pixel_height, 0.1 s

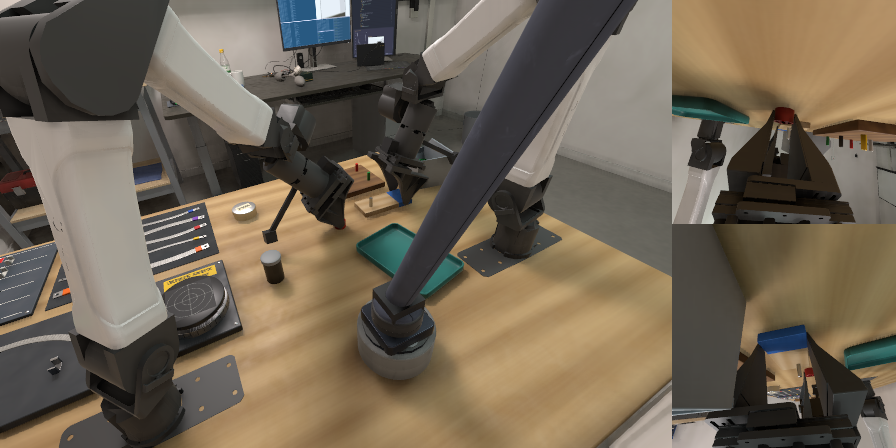R 126 370 614, -39 91 -16, 38 0 -93, 54. L -21 369 519, 65 71 26, -37 -1 93, 24. Camera 385, -4 59 81, 100 6 0

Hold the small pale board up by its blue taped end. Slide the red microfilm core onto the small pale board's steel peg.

R401192020498500499495 L335219022498500501495
